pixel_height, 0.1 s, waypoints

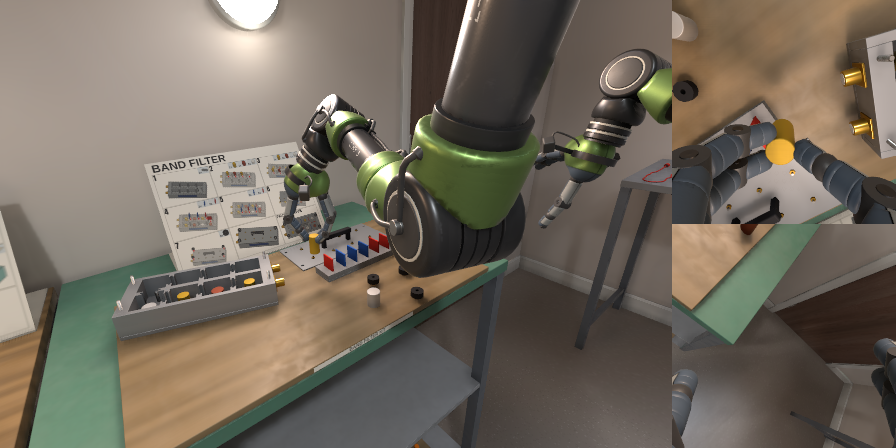R 419 218 650, -20 74 65, 20 -62 76, 126, tips 0 -75 146, 12 74 147, -12 74 147. L -66 277 619, 1 100 0, -100 1 7, 12, tips 0 15 145, 12 -14 147, -12 -15 146. Base. Camera 404, -2 38 92, 100 6 0

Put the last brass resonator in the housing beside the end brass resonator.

Ri500500500m500500500 L266236127499499501488t500491496i500508497m500507497 B500500500
